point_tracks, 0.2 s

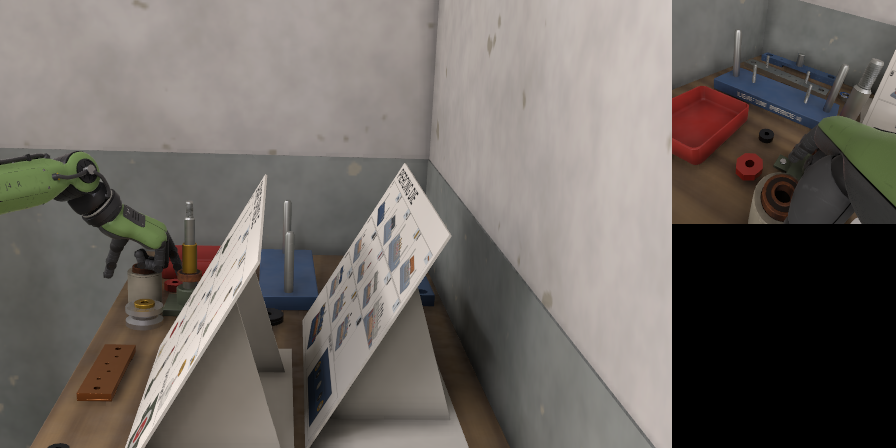R -319 79 1508, -9 82 56, 99 -1 17, 72, tips 15 -12 123, 15 106 124, 6 44 74, -10 40 66. Base. Camera 518, 3 -97 -25
0: (141.8, 210.6, 1.440)
1: (115.6, 270.8, 1.500)
2: (171.9, 269.8, 1.516)
3: (0.015, -0.012, 0.123)
4: (0.015, 0.106, 0.124)
5: (0.006, 0.044, 0.074)
6: (-0.010, 0.040, 0.066)
base: (0.000, 0.000, 0.000)

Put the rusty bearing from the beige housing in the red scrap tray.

0: (142.0, 204.6, 1.440)
1: (119.7, 266.1, 1.498)
2: (167.6, 265.1, 1.513)
3: (0.015, 0.001, 0.124)
4: (0.015, 0.098, 0.126)
5: (0.006, 0.043, 0.074)
